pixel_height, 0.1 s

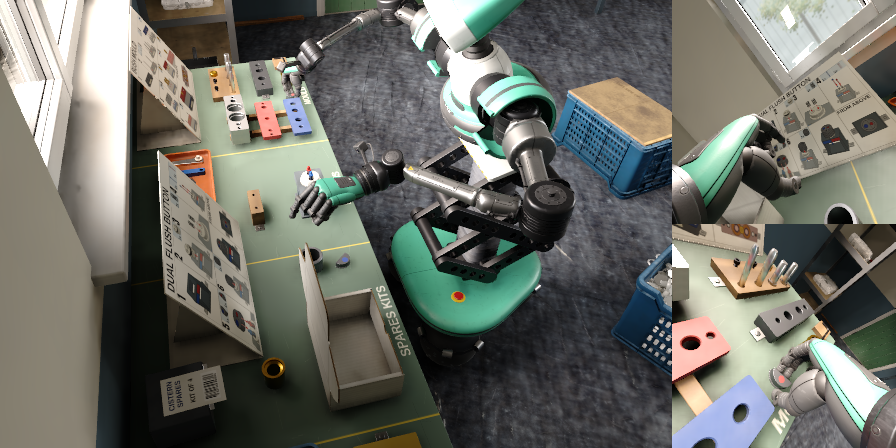R -139 1031 1671, 1 100 0, -58 0 81, 25, tips 15 27 124, 23 67 125, 6 67 126, -10 41 66, -22 39 59. L -60 870 906, -57 79 -24, 71 62 34, 38, tips 15 -11 124, 15 -83 125, 6 -43 74, -10 -41 66, -21 -39 60. Base. Camera 1047, 0 70 71, 100 0 0

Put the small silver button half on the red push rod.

R292093017500500500491t500505500i500495500m500494499r500500500l500500500 L306216177500500500499t500500500i500500500m500500500r500500500l500500500 B500500500
